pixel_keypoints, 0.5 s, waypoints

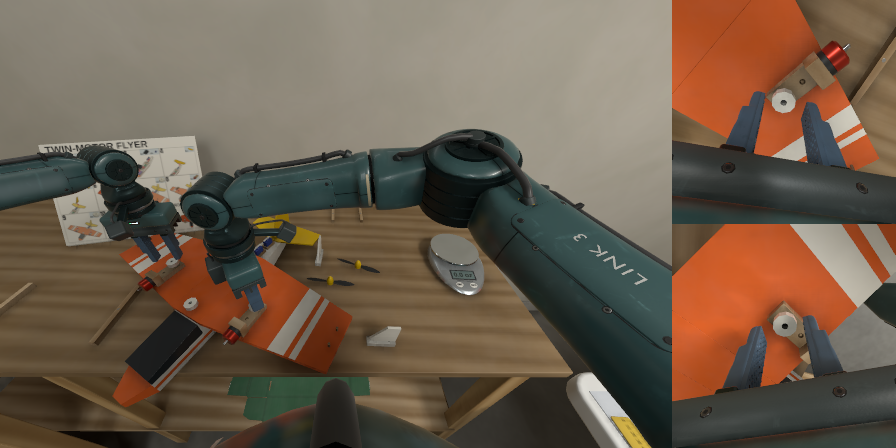R -155 133 432, 2 78 62, 52 52 -67, 36. L -380 67 514, 0 79 62, -99 10 -11, 36. Base. Head 0 38. Camera 494, 0 -79 -61

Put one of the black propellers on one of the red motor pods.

R433503535436560527442593522 L294454413313528436339529415 B500500500 E499499
